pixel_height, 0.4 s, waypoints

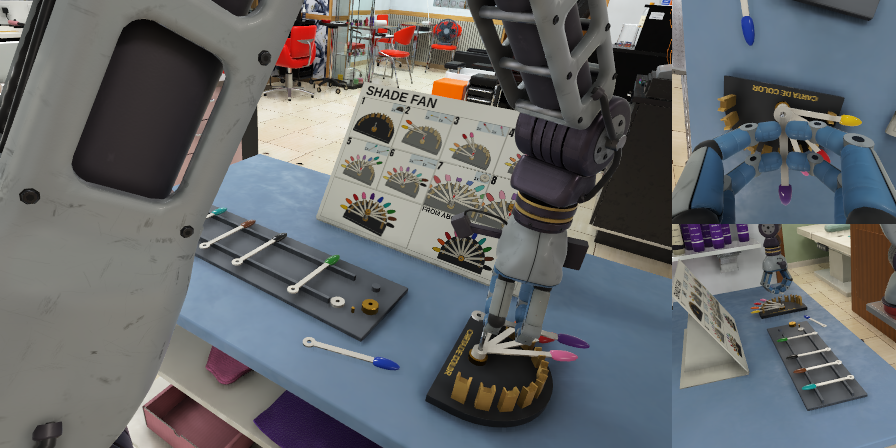R 234 358 421, 0 100 0, 35 0 94, 3, tips 18 -10 130, 18 10 131, -18 10 131, -18 -10 131. Base. Camera 437, 3 48 88, 100 -6 0

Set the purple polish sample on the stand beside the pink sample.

R513336067499504499497t500513491i500479485m500479485r500522484 B500500500
